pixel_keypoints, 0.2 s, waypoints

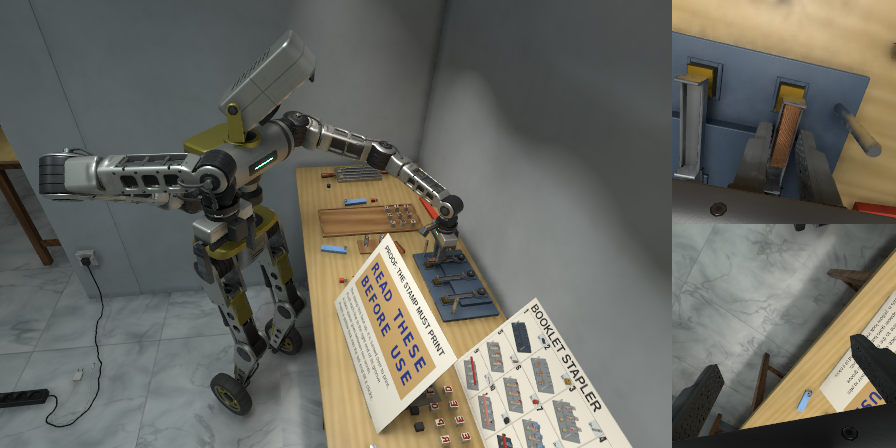R -215 72 839, -4 78 63, 54 -51 67, 110. L 348 110 1403, -4 78 62, -16 -62 77, 22. Base. Camera 1009, 4 -78 -63

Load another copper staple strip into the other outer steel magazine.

R387482500 L607500491599535492603548491 B500500500
